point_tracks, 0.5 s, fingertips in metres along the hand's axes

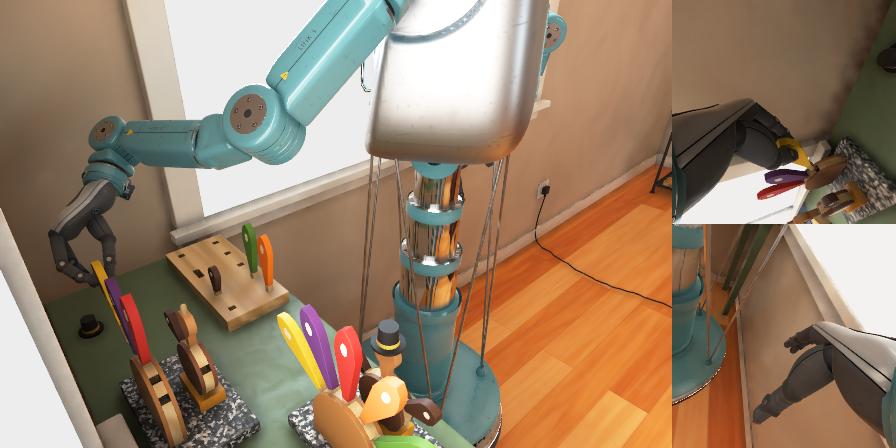R 312 -76 1397, 2 86 50, -100 -1 5, 96, tips 15 -12 123, 21 106 124, 4 106 125. L -352 75 705, 47 87 -15, 77 -32 56, 8, tips 15 -34 125, 21 -56 126, 5 -57 125. Base. Camera 1336, -2 -86 -50
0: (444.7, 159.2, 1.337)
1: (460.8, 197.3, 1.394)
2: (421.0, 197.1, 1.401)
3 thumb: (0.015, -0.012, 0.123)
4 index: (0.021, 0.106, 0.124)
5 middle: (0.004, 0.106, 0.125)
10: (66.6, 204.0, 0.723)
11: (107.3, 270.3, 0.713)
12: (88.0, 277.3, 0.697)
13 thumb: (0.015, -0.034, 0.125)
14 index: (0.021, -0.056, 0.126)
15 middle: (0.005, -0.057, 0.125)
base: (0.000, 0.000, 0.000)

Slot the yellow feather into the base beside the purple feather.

0: (444.7, 159.2, 1.337)
1: (460.8, 197.2, 1.394)
2: (421.0, 197.1, 1.401)
10: (68.7, 210.9, 0.719)
11: (107.0, 278.6, 0.706)
12: (92.9, 283.8, 0.695)
13 thumb: (0.017, -0.047, 0.121)
14 index: (0.020, -0.047, 0.123)
15 middle: (0.005, -0.054, 0.123)
